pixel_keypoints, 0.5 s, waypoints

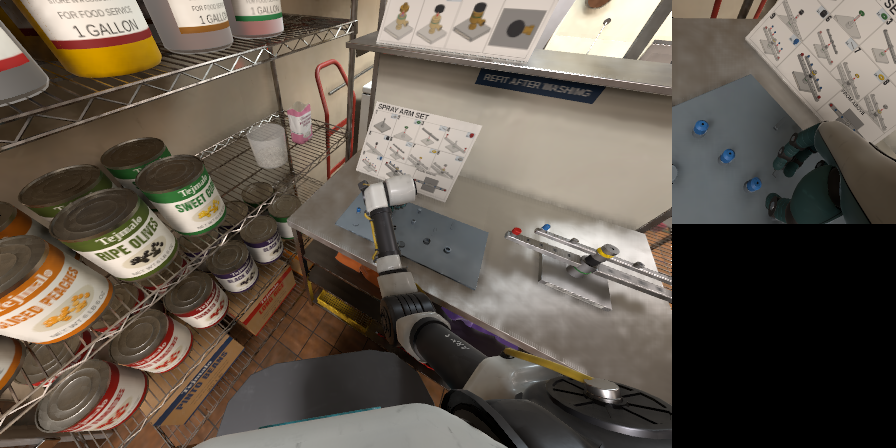R 187 -41 798, 1 65 76, 30 -72 62, 25, tips 15 27 124, 24 67 125, 6 67 125, -10 40 66, -21 39 60. Base. Camera 1525, 0 -66 -76

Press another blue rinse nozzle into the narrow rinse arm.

R554446516547493510549477518t499500500i500501500m500500500r500500500l500500500 B500500500
